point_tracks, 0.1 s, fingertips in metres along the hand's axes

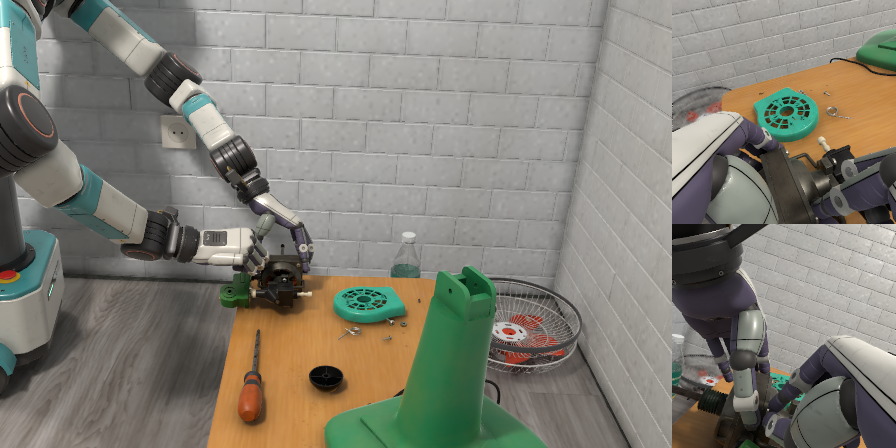R -139 78 1293, 49 58 65, 87 -40 -30, 0, tips 18 39 122, 21 53 121, 6 34 79, -9 30 73, -16 31 64. L -105 75 1322, -8 99 -7, -99 -8 -8, 73, tips 14 -8 123, 21 -97 121, 4 -95 123, -12 -94 120, -28 -91 104. Camera 951, 4 -91 -41
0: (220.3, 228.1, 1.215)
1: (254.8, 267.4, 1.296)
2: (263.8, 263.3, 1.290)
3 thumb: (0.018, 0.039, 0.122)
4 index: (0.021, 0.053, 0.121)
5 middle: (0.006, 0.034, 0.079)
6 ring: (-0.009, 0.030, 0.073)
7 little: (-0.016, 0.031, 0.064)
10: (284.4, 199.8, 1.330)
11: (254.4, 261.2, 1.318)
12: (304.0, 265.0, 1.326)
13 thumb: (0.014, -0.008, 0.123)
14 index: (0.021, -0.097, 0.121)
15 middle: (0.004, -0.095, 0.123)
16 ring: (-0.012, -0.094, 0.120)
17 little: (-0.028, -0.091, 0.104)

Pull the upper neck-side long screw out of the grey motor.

0: (220.1, 228.4, 1.216)
1: (254.4, 267.7, 1.297)
2: (263.6, 263.6, 1.291)
3 thumb: (0.019, 0.042, 0.121)
4 index: (0.020, 0.058, 0.122)
6 ring: (-0.009, 0.030, 0.072)
10: (283.9, 201.6, 1.332)
11: (257.9, 263.3, 1.321)
12: (299.4, 266.5, 1.328)
13 thumb: (0.015, -0.054, 0.108)
14 index: (0.020, -0.073, 0.123)
15 middle: (0.005, -0.077, 0.122)
16 ring: (-0.013, -0.088, 0.121)
